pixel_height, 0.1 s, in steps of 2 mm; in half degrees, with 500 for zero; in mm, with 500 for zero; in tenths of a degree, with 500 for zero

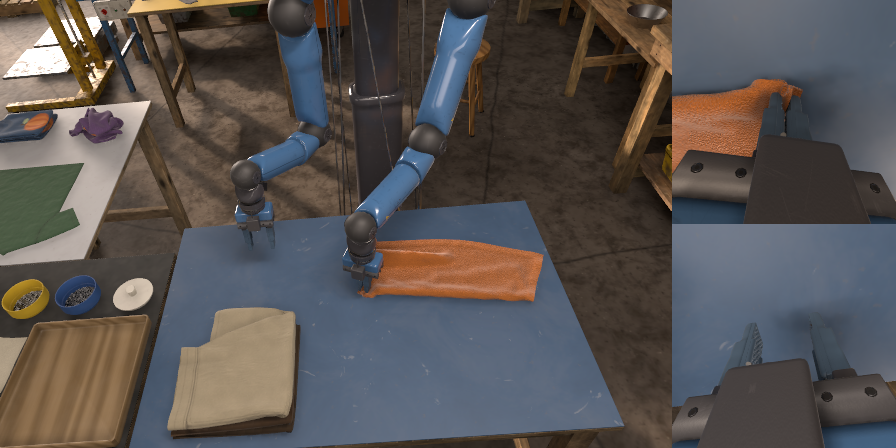R -290 998 925, 1 99 -14, -100 0 -4, 50. L -13 1073 819, 0 100 -1, -93 1 37, 6. Base. Camera 1911, -6 71 70, 100 8 0

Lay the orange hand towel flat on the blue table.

R261243456500500500500 L364285416500500500498
